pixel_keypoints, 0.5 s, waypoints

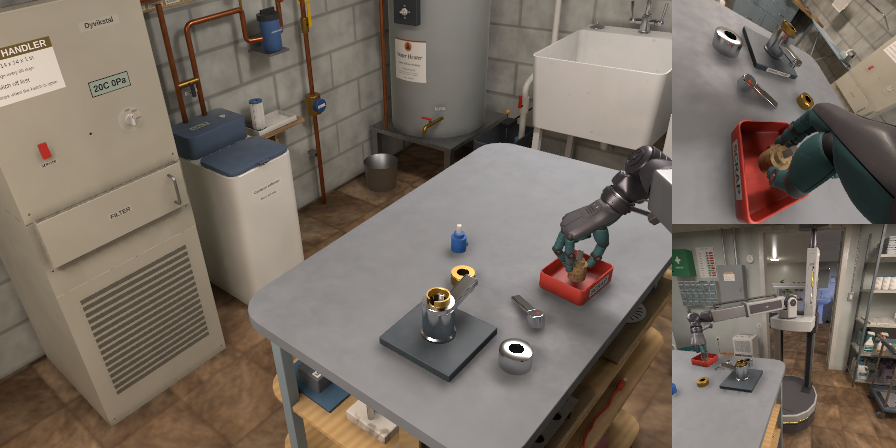R 493 79 1207, 8 84 54, -100 7 5, 28, tips 15 24 122, 24 67 123, 7 67 123, -8 29 64, -17 31 56. Camera 1678, -9 -85 -53

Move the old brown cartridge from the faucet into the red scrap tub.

R747491507752563506725565506t500499500i500501500m500501500r500500501l499500500
